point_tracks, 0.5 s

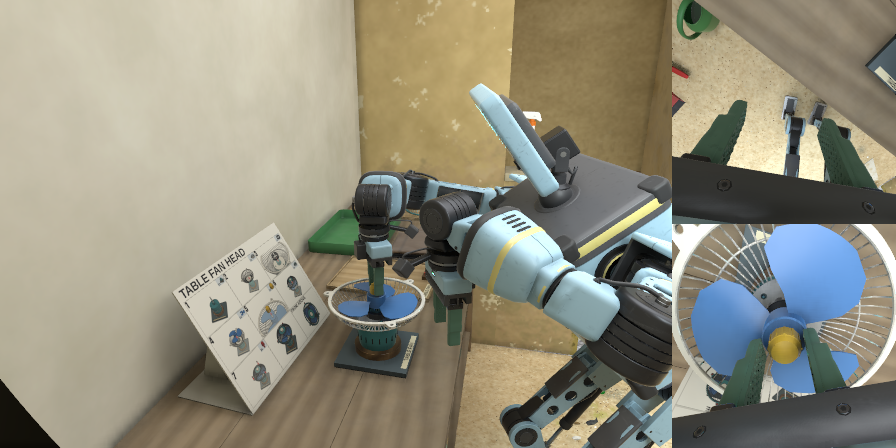R 93 143 1115, 5 94 34, 21 32 -92, 36. L 197 183 856, 7 94 33, -10 -33 94, 66. Base. Camera 692, -6 -94 -33
0: (373.6, 236.6, 1.074)
1: (371.7, 279.5, 1.141)
2: (378.5, 290.1, 1.089)
10: (446.4, 264.1, 0.816)
11: (438.3, 313.4, 0.896)
12: (453.7, 338.9, 0.815)
base: (0.000, 0.000, 0.000)

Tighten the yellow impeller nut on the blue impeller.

0: (373.6, 236.7, 1.074)
1: (374.1, 282.9, 1.124)
2: (376.0, 286.7, 1.105)
10: (446.4, 264.1, 0.816)
11: (438.3, 313.5, 0.896)
12: (453.8, 339.0, 0.815)
